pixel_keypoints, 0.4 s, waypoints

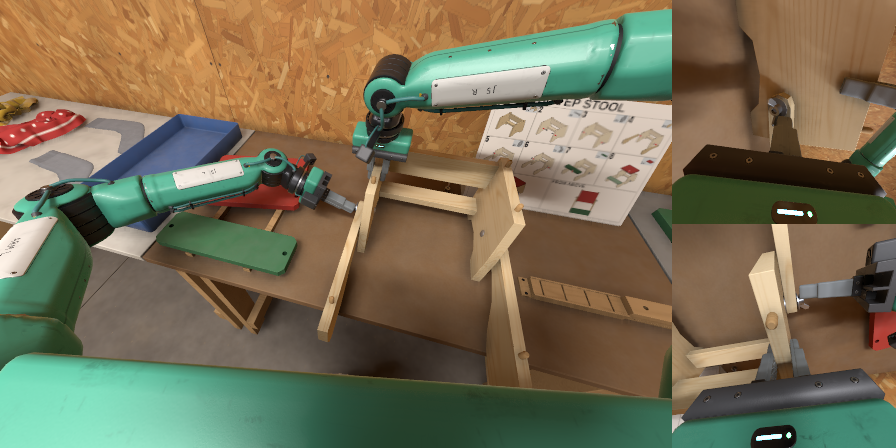R 97 -118 577, 5 49 87, -96 -22 18, 19. L 33 -43 613, 89 44 13, 30 -36 -88, 0. Base. Camera 537, 0 -63 -77

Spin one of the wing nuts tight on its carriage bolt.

R545365508544427509536425504 L471451553514481552511485550 B500500500
